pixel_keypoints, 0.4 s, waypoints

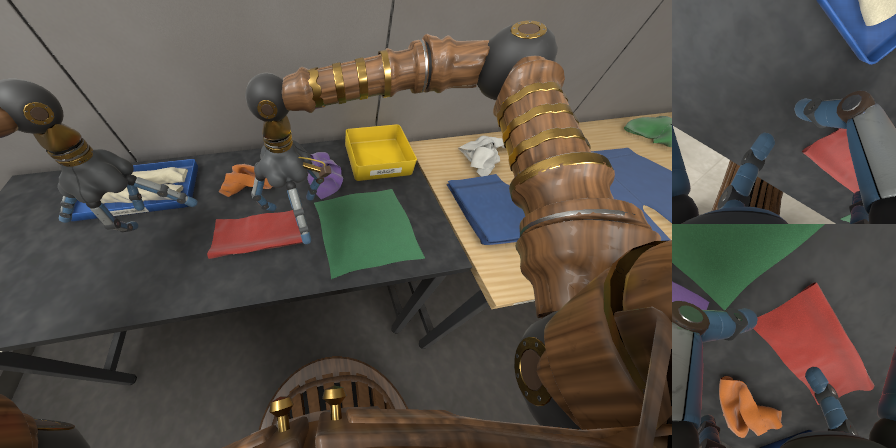R -122 -64 704, 0 59 81, -93 29 -21, 84, tips 0 -52 179, 146 0 157, 0 52 179, -146 0 158. L -506 -24 652, -1 59 81, -17 -80 58, 40, tips 0 30 179, 146 0 158, 0 -30 179, -146 0 157. Base. Head -10 54. Camera 649, 0 -58 -81

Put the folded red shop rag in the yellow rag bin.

R406451540439490528398498542t500500499i500500500m500500500r500500500 L265432500t500500500i499500500m500500500r500500500 B500500500
